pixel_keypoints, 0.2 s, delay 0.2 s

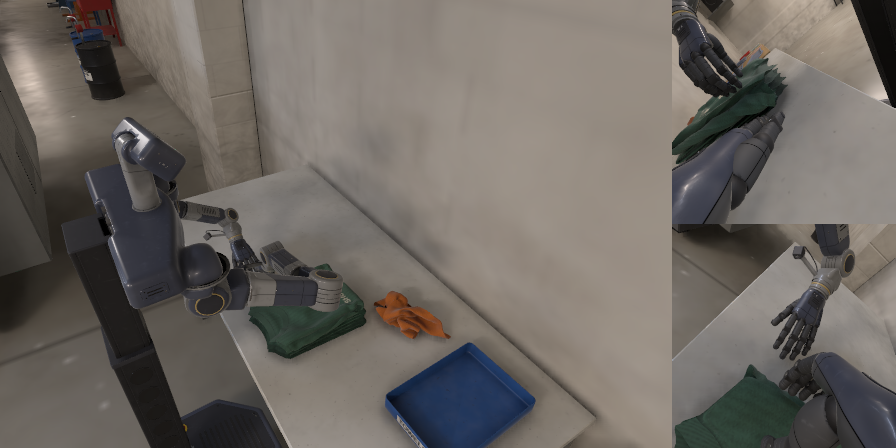R -252 223 1610, 4 85 52, -44 -45 78, 55, tips 15 12 125, 21 82 125, 4 82 125, -12 83 121, -28 84 109. L -372 202 1824, 11 90 43, -50 -32 80, 29, tips 55 -104 74, 27 -144 97, 4 -154 102, -18 -145 97, -40 -123 85. Base. Camera 1231, -1 -81 -59

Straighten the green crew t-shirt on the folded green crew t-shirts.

R424553507432603506425583510i500500500m500500500r500500500 L402534500t500500500i500500500m500500500r500500500l500500500 B500500500
